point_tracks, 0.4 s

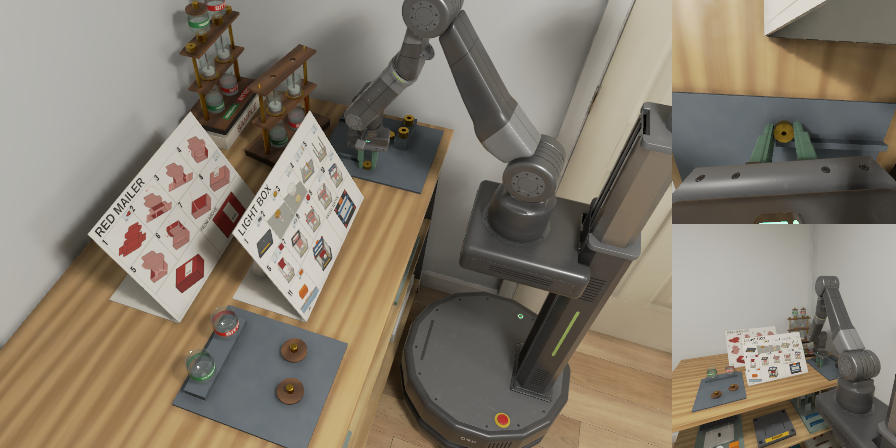R 90 -172 1650, 0 65 76, -98 -16 14, 25. Base. Camera 1165, 0 -65 -76
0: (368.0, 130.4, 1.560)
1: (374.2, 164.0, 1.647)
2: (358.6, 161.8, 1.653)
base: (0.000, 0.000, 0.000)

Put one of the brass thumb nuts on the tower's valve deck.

0: (367.0, 113.6, 1.523)
1: (368.8, 148.3, 1.612)
2: (361.8, 147.3, 1.615)
